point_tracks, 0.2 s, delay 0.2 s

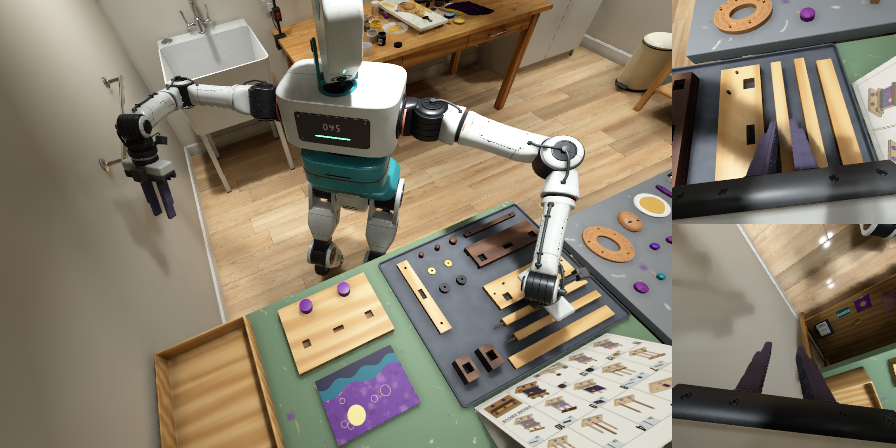R -517 -35 949, -2 82 57, 96 18 -23, 40. L 596 208 882, 59 27 76, 40 72 -57, 19. Base. Camera 906, -8 -58 -81
0: (150.6, 175.1, 0.880)
1: (154.9, 209.5, 0.956)
2: (171.5, 213.0, 0.942)
10: (544.9, 293.0, 0.791)
11: (553.9, 303.5, 0.871)
12: (543.0, 291.5, 0.894)
base: (0.000, 0.000, 0.000)

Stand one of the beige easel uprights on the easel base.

0: (150.5, 175.1, 0.880)
1: (154.9, 209.5, 0.956)
2: (171.5, 213.0, 0.942)
10: (548.9, 288.2, 0.766)
11: (556.2, 298.5, 0.849)
12: (547.3, 288.9, 0.866)
